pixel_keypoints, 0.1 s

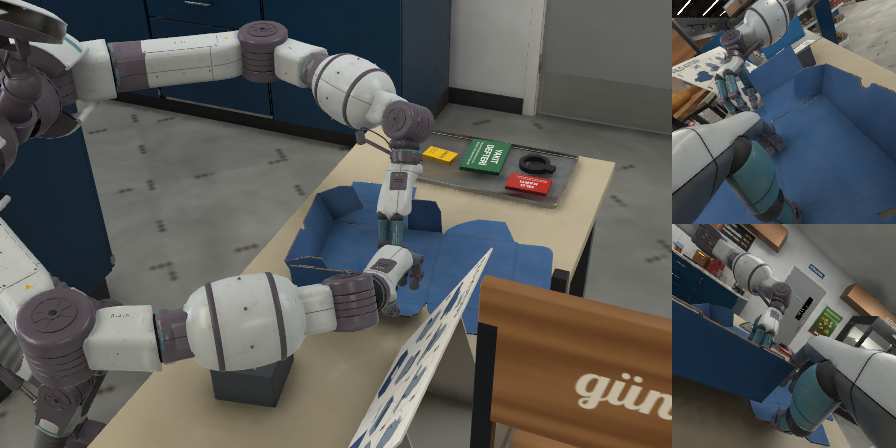R 118 126 1594, 29 48 83, 42 -84 34, 39, tips 19 24 154, 30 83 154, 5 84 154. L 117 41 1795, 4 83 56, 15 -56 81, 90, tips 21 0 153, 30 -111 154, 6 -110 154. Base. Camera 1084, -4 -82 -57

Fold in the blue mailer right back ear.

R551536507561594509570565505t507517497m500500499 L556468506558518505552563509t501496501i500498500m500498501 B500500500
